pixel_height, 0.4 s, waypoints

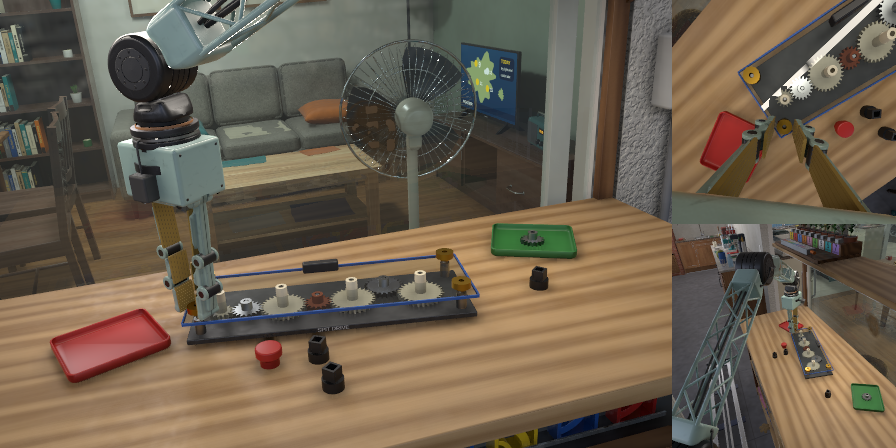R -241 423 826, 0 100 0, 81 0 -58, 37. Base. Camera 495, -3 36 93, 100 7 0

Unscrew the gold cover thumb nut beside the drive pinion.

R194296072500499500463 B500500500
